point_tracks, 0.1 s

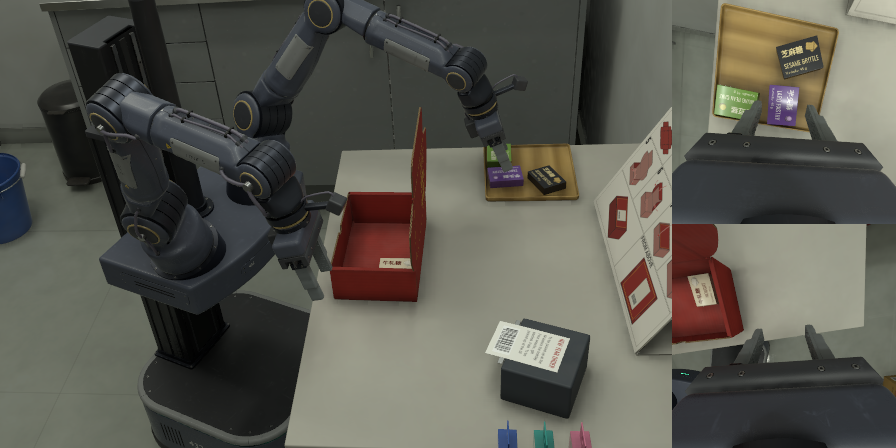R -26 89 1370, 35 77 54, -19 62 -76, 60. L 352 -144 1757, 45 71 54, -2 62 -79, 63. Base. Camera 1885, -10 -79 -61
0: (291.6, 221.3, 1.306)
1: (323.9, 261.6, 1.401)
2: (314.2, 294.2, 1.340)
10: (482.6, 109.7, 1.691)
11: (505.6, 165.6, 1.724)
12: (500.1, 143.6, 1.789)
base: (0.000, 0.000, 0.000)

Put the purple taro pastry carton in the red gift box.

0: (291.8, 221.4, 1.305)
1: (324.1, 261.8, 1.400)
2: (314.3, 294.3, 1.340)
10: (482.6, 113.4, 1.697)
11: (505.6, 169.0, 1.729)
12: (500.0, 147.0, 1.795)
